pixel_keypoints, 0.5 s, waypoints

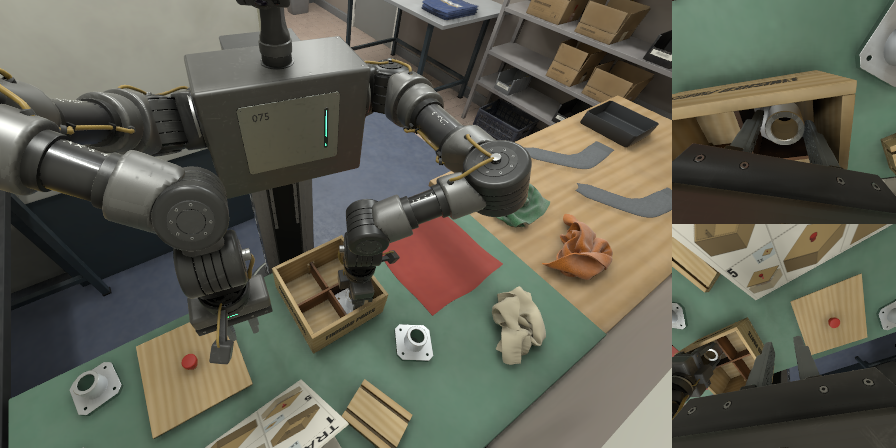R -161 182 566, -4 64 77, -93 26 -26, 28. L 47 183 827, -3 64 77, 17 76 -63, 55. Base. Camera 1639, 4 -64 -77

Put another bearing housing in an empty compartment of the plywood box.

R392607500 L543550393541621395532568415 B500500500
